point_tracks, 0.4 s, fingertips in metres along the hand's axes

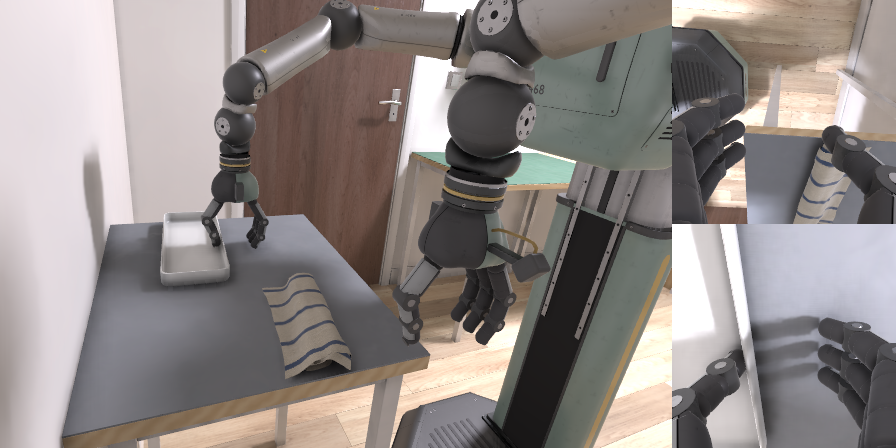R -212 29 859, -9 93 36, 92 -6 39, 56, tips 0 -38 145, 23 36 147, 0 36 147, -23 36 147. L 123 115 466, -9 93 36, -92 6 -38, 63, tips 0 41 145, 23 -39 147, 0 -40 147, -23 -40 147. Base. Camera 380, 9 -93 -36
0: (234.1, 181.5, 0.816)
1: (215.4, 237.9, 0.844)
2: (252.2, 235.2, 0.874)
3 thumb: (0.000, -0.038, 0.145)
4 index: (0.023, 0.036, 0.147)
5 middle: (0.000, 0.036, 0.147)
6 ring: (-0.023, 0.036, 0.147)
10: (463.9, 226.7, 0.423)
11: (411.2, 329.5, 0.450)
12: (471.1, 318.3, 0.482)
13 thumb: (0.000, 0.041, 0.145)
14 index: (0.023, -0.039, 0.147)
15 middle: (0.000, -0.040, 0.147)
16 ring: (-0.023, -0.040, 0.147)
base: (0.000, 0.000, 0.000)

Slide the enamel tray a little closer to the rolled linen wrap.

0: (251.7, 180.8, 0.830)
1: (233.0, 236.4, 0.858)
2: (268.2, 233.8, 0.887)
3 thumb: (0.000, -0.037, 0.144)
10: (463.8, 227.0, 0.423)
11: (411.0, 329.8, 0.450)
12: (471.2, 318.5, 0.482)
13 thumb: (0.000, 0.042, 0.145)
14 index: (0.023, -0.040, 0.147)
base: (0.000, 0.000, -0.001)
